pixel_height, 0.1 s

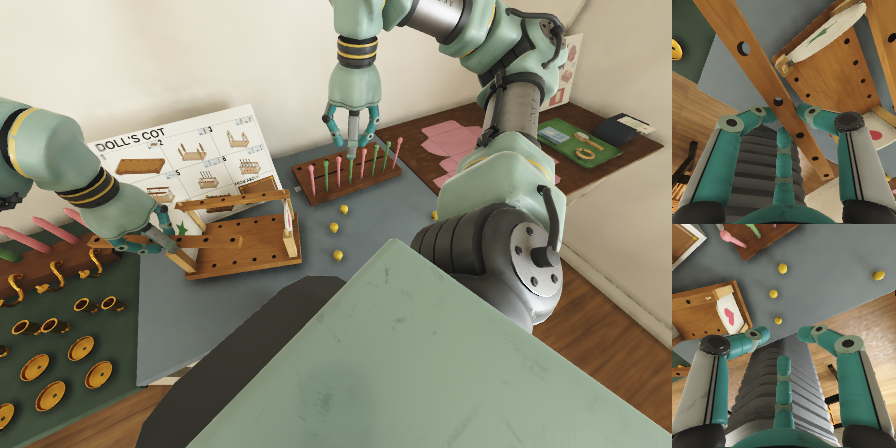R 32 286 409, 0 100 0, 86 0 -52, 38, tips 0 -27 147, 23 13 146, -23 13 147. L -347 390 230, 0 100 3, -3 -3 100, 24, tips 0 25 147, 13 -9 146, -17 -10 146. Base. Head -46 54. Camera 608, 0 81 58, 100 0 0

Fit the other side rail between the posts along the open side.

R350143322500500500501t500500500i500500500m500500500 L177237223500486500485t500494498i499505498m500503499 B500500500
